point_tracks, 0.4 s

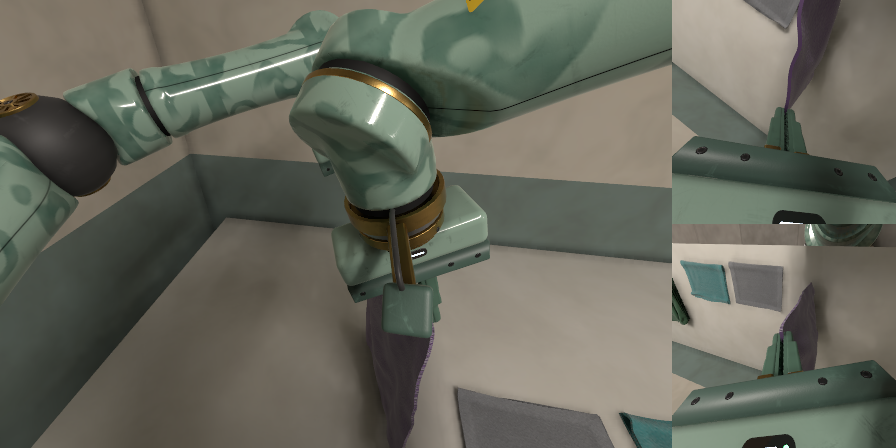R 89 87 286, 34 74 59, -93 34 11, 3. L 57 -46 461, 35 73 58, -93 36 10, 2. Base. Head 10 36. Camera 1425, 0 -81 -59
0: (399.2, 220.7, 0.216)
1: (434.3, 305.3, 0.285)
2: (412.7, 312.2, 0.287)
10: (346.2, 125.8, 0.391)
11: (363.6, 197.3, 0.462)
12: (376.6, 192.2, 0.460)
base: (0.000, 0.000, 0.000)
head: (0.175, 0.629)

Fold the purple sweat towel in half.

0: (362.0, 270.5, 0.237)
1: (400.5, 339.0, 0.307)
2: (382.1, 344.4, 0.309)
10: (326.4, 158.4, 0.418)
11: (344.6, 221.3, 0.490)
12: (355.8, 217.2, 0.488)
head: (0.177, 0.629)
